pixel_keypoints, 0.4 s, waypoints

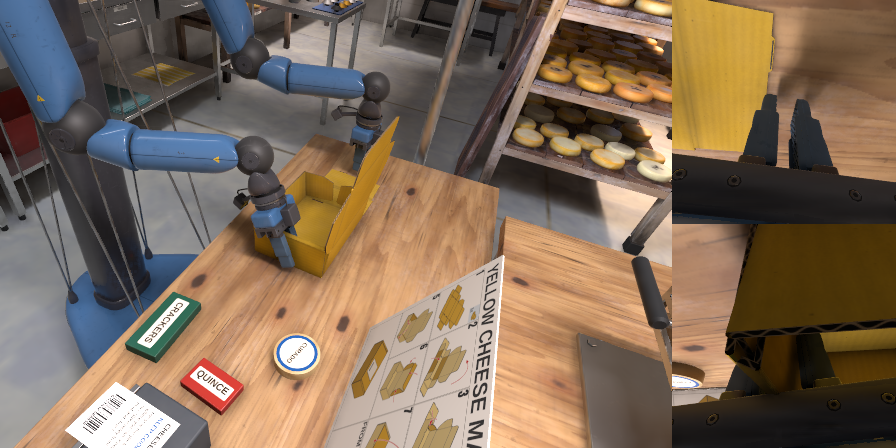R -94 69 875, 27 88 39, 38 -47 80, 26. L 67 -166 1176, -13 77 62, 45 -51 73, 16. Base. Camera 643, 13 -76 -63

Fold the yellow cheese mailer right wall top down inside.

R435475506450559507459544501 L530358510524413507521418513 B500500500
